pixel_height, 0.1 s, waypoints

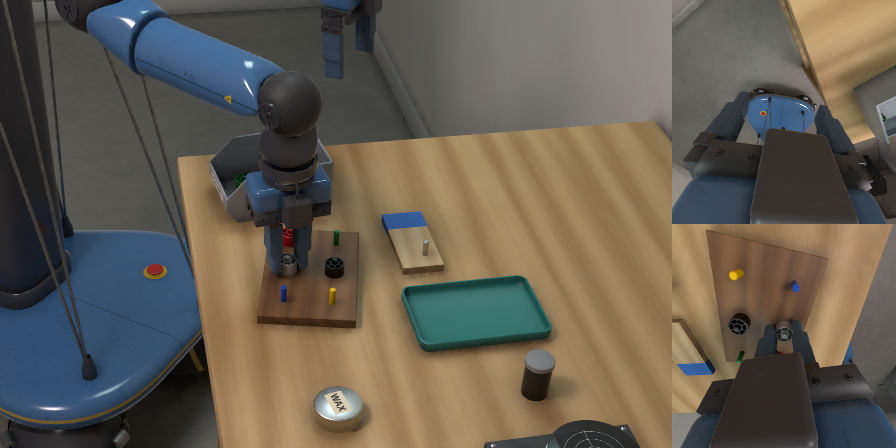R -31 867 1116, 0 100 0, -95 0 -33, 24. L 49 790 1516, 4 100 -4, -45 -2 -89, 94. Camera 902, 2 59 81, 100 -4 0

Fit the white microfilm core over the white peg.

R287258033499500499495 L349055112501500500500
